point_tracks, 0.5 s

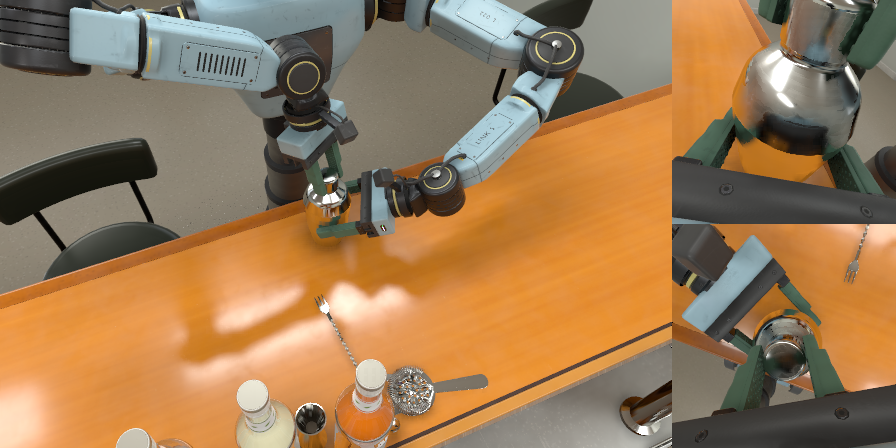R -13 -74 876, 20 67 71, -56 68 -48, 37. L -18 -21 953, -93 17 32, 5 -82 57, 76. Camera 1841, 1 -57 -82
0: (309.4, 118.7, 0.790)
1: (336.6, 167.3, 0.889)
2: (317.0, 189.2, 0.862)
10: (389.8, 198.8, 0.915)
11: (326.5, 190.4, 0.981)
12: (323.4, 233.7, 0.926)

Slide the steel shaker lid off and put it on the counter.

0: (309.2, 111.8, 0.779)
1: (334.8, 163.9, 0.875)
2: (318.7, 181.7, 0.854)
10: (389.9, 198.8, 0.915)
11: (326.4, 192.5, 0.978)
12: (323.6, 231.4, 0.929)
